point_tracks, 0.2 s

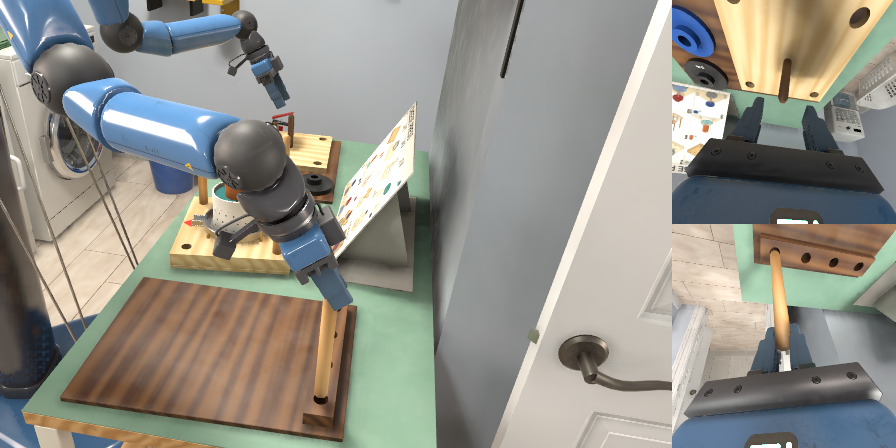R 1 87 689, 41 71 57, -24 -52 82, 19. L -155 -356 1529, 42 80 42, 10 -50 86, 55. Base. Camera 664, 9 -85 -51
0: (293.8, 224.3, 0.620)
1: (339.5, 300.0, 0.673)
2: (332.2, 281.2, 0.705)
10: (260.9, 59.8, 1.478)
11: (283.3, 95.0, 1.561)
12: (278.5, 102.9, 1.496)
base: (0.000, 0.000, 0.000)

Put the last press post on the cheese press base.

0: (285.1, 194.4, 0.619)
1: (329.9, 268.0, 0.679)
2: (326.3, 259.0, 0.695)
10: (260.8, 59.7, 1.478)
11: (283.3, 94.9, 1.561)
12: (278.4, 102.8, 1.497)
